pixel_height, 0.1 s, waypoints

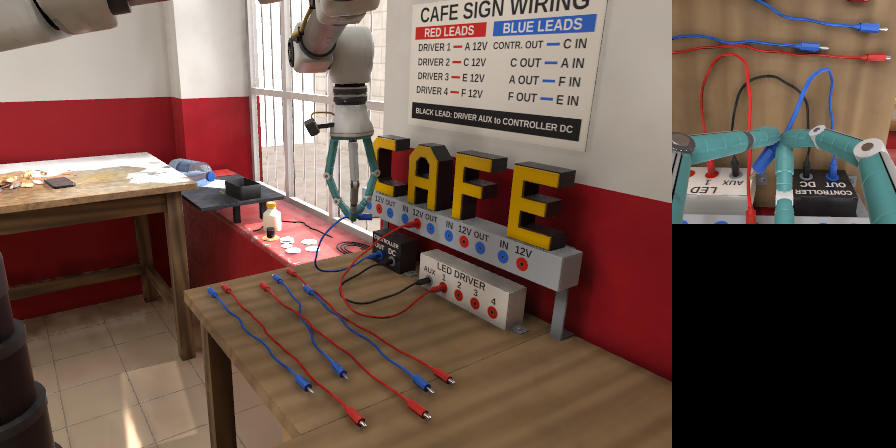R 32 275 933, 3 100 2, -6 -2 100, 0, tips 0 -11 199, 2 1 199, -5 3 197. Base. Camera 433, 0 30 95, 100 0 0

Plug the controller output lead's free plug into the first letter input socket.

R337200156499444497506t500513495i483490491m511493495 B500500500
